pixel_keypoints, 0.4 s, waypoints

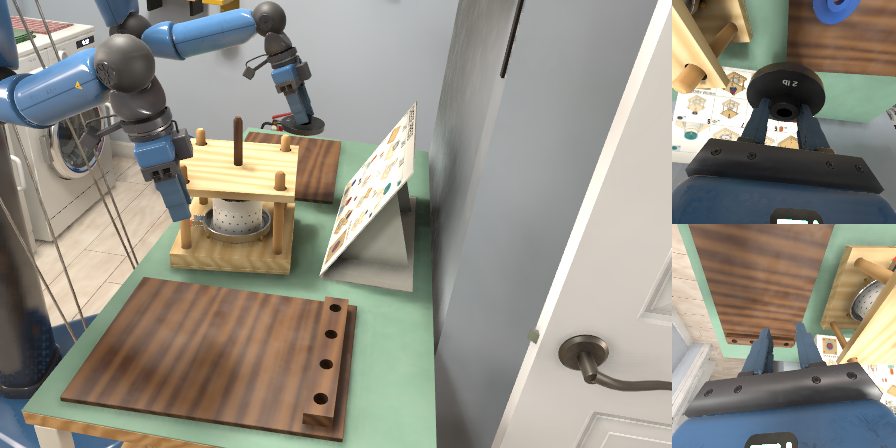R -241 -29 827, 16 82 55, -22 -52 83, 34. L -75 -258 1261, 32 85 41, 21 -49 84, 40. Base. Camera 664, 9 -85 -51

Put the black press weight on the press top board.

R316366499343484499344458499 L418218387441303370436305396 B500500500
